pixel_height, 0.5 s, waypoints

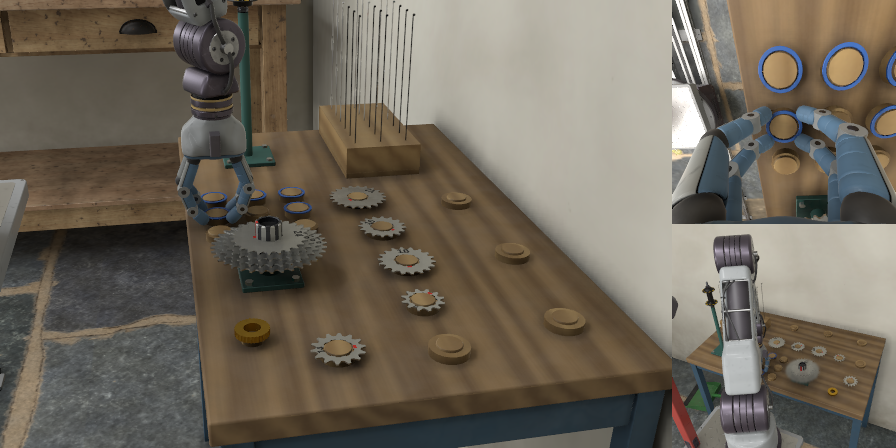R -172 501 1118, 0 100 0, 98 1 19, 26, tips 19 -21 146, 18 22 146, -18 20 146, -18 -20 146. Base. Camera 519, 1 42 91, 100 -1 0

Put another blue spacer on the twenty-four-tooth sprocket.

R246195088506500502485t500504499i500496499m500496499r500504499 B500500500
